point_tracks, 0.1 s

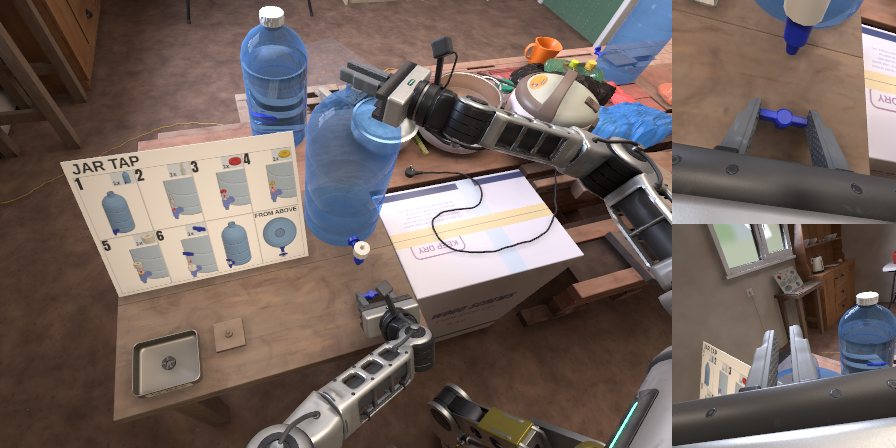R 25 -256 594, -85 -47 24, 52 -68 51, 14. L 80 159 795, -27 -25 93, 96 -19 22, 47. Base. Camera 759, 8 -56 -82
0: (414.1, 98.1, 0.565)
1: (344.6, 75.5, 0.586)
2: (354.7, 66.3, 0.603)
10: (393.1, 320.6, 0.684)
11: (384.3, 290.0, 0.803)
12: (356.6, 297.0, 0.788)
base: (0.000, 0.000, 0.000)

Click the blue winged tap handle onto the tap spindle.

0: (409.6, 106.3, 0.582)
1: (342.0, 84.9, 0.604)
2: (351.9, 75.6, 0.621)
10: (395.3, 312.2, 0.661)
11: (383.9, 282.7, 0.779)
12: (359.6, 288.7, 0.766)
